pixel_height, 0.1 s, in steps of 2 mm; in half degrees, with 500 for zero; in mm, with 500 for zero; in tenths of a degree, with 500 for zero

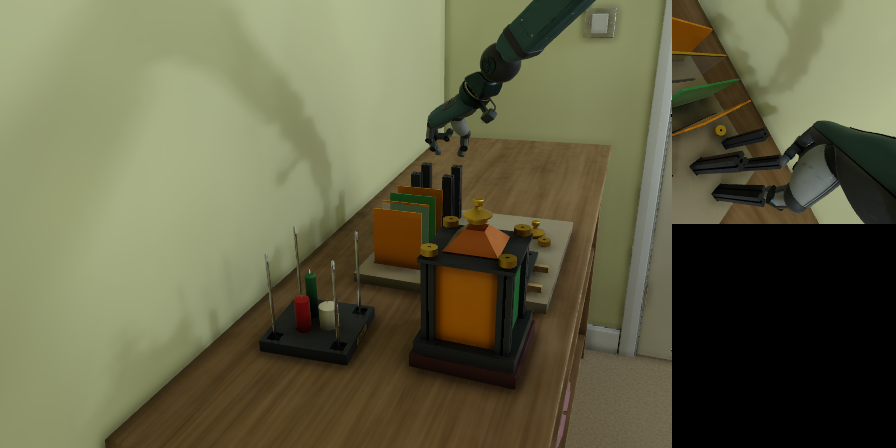R 222 385 1304, 16 92 35, -92 0 40, 21, tips 15 22 124, 15 72 125, 6 44 74. Base. Camera 1353, -2 38 92, 100 6 0

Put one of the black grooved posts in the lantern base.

R455151478502503500501t500500500i500500500m500500500 B500500500
